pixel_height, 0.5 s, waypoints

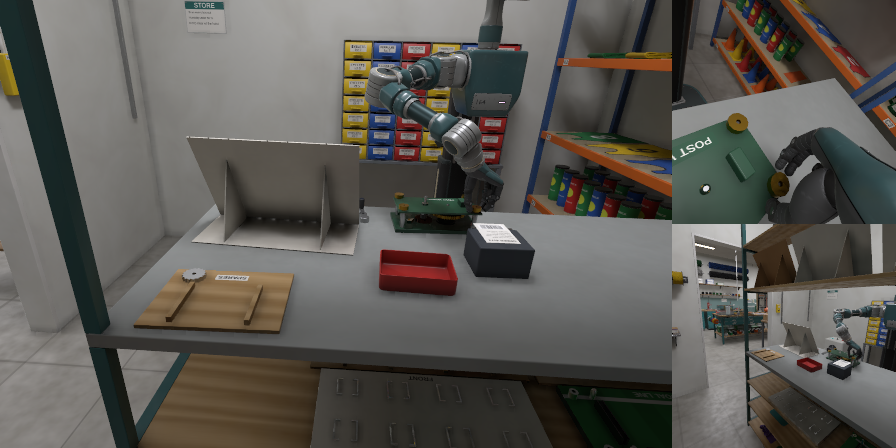R 398 375 1026, -1 100 0, 92 1 39, 34, tips 15 22 124, 23 71 125, 6 71 125, -10 40 66, -22 39 59. Base. Camera 455, 1 39 92, 100 -2 0

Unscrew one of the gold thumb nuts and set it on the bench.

R476206081499593499488t500506500i500494500m500493500r500500500l500500500 B500500500
